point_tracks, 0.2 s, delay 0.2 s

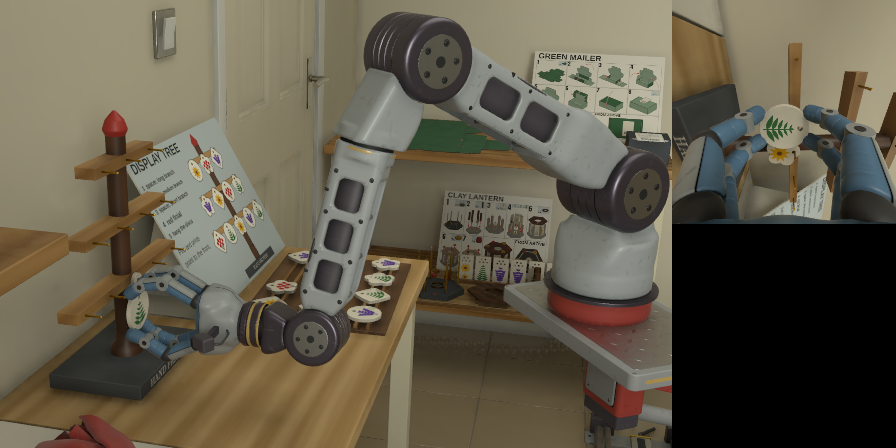R -267 118 1241, -97 -10 22, 3 -95 -30, 41, tips 19 -28 146, 18 29 146, -18 30 146, -18 -29 146. Base. Camera 614, 2 -95 -30
0: (222.8, 319.3, 1.215)
1: (141.1, 329.0, 1.250)
2: (139.5, 287.9, 1.232)
3: (0.019, -0.028, 0.146)
4: (0.018, 0.029, 0.146)
5: (-0.018, 0.030, 0.146)
6: (-0.018, -0.029, 0.146)
base: (0.000, 0.000, 0.000)

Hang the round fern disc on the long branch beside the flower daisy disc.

0: (206.8, 319.7, 1.217)
1: (125.7, 324.6, 1.250)
2: (124.2, 293.6, 1.236)
3: (0.019, -0.020, 0.144)
4: (0.018, 0.016, 0.143)
5: (-0.018, 0.017, 0.143)
6: (-0.018, -0.017, 0.143)
